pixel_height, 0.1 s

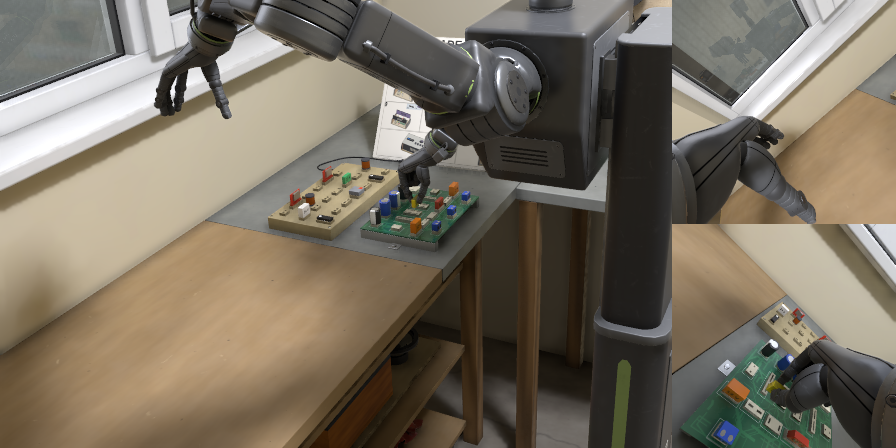R 101 713 1530, 0 100 0, -86 0 51, 0, tips 13 31 104, 14 47 105, 6 38 53, -8 35 48, -18 35 43. L -239 380 1190, 0 100 0, 86 0 -51, 81, tips 13 10 103, 18 -89 104, 3 -90 105, -11 -90 102, -24 -88 86. Base. Camera 796, -4 44 90, 100 9 0

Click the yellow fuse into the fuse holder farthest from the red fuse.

R422208063499500500500t501510497i502490496m500499501r500501499l500500499 L199109416 B500500500
